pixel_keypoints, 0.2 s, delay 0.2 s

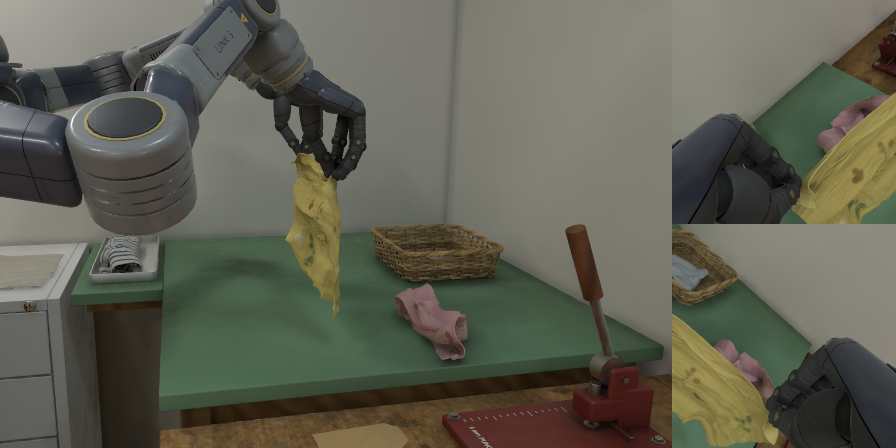R -5 -76 861, 4 95 32, 89 -18 41, 0, tips 16 43 123, 22 52 126, 3 47 126, -13 47 122, -27 49 109. L -54 -119 1052, 9 98 15, -99 10 -5, 0, tips 17 -43 121, 22 -49 125, 5 -44 124, -13 -46 121, -28 -49 109. Base. Camera 385, 2 -98 -21

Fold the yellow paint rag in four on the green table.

R496267496492404495508400497t505534480i496476488m502489493r500501500l499500500 L462270499464382500476380500t503472484i496523488m500508495r500500500l500500500
